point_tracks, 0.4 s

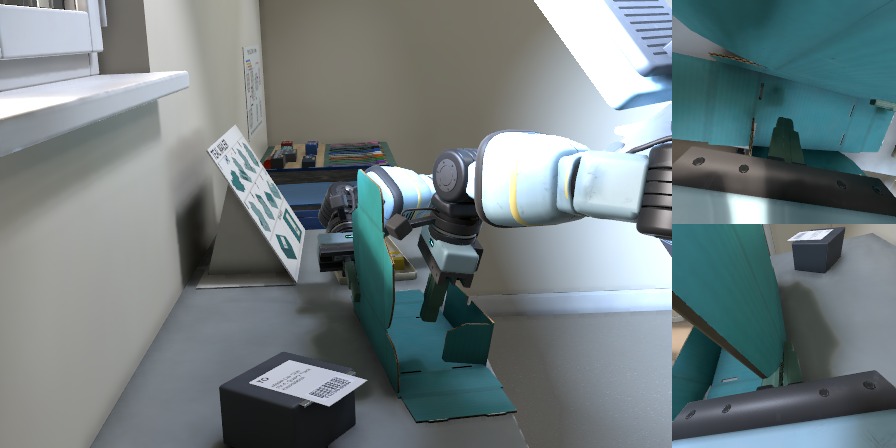R 39 111 1288, 14 68 -72, -99 7 -13, 2. L 131 123 1120, -19 89 40, -14 -43 89, 0. Base. Camera 1282, -4 -97 -23
0: (347.8, 240.2, 1.375)
1: (366.1, 291.1, 1.290)
2: (352.5, 292.2, 1.287)
10: (450.2, 234.6, 1.072)
11: (426.9, 306.9, 1.129)
12: (430.4, 314.5, 1.111)
base: (0.000, 0.000, 0.000)

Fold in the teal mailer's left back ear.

0: (347.9, 241.2, 1.375)
1: (365.2, 292.5, 1.290)
2: (352.9, 293.4, 1.287)
10: (473.6, 245.1, 0.986)
11: (426.1, 305.5, 1.059)
12: (429.7, 316.6, 1.044)
